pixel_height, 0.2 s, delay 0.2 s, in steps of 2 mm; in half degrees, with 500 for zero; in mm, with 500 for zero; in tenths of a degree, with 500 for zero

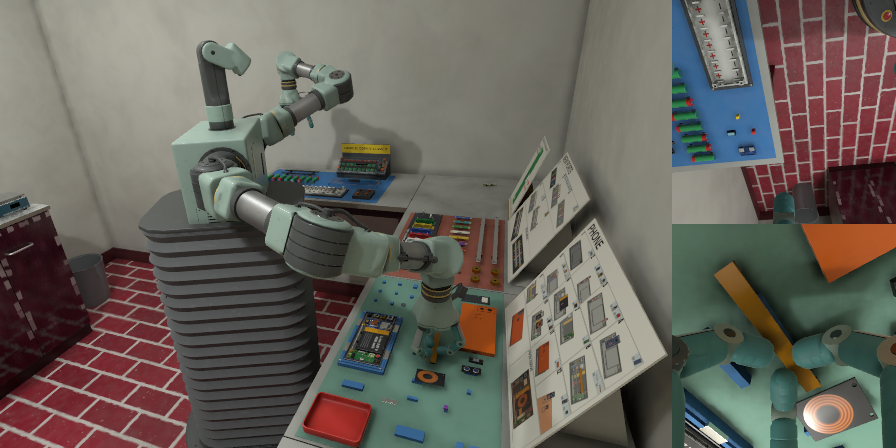R 172 639 699, 0 100 1, 16 1 -99, 14, tips 0 -16 132, 13 7 132, -13 7 132. L -191 327 1656, 0 100 0, 4 0 -100, 142, tips 0 82 147, 71 -41 147, -71 -41 147. Base. Camera 1450, -3 42 91, 100 6 0

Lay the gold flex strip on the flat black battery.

R432350407500500500496t500501500i499499499m502499499 L292127561 B500500500
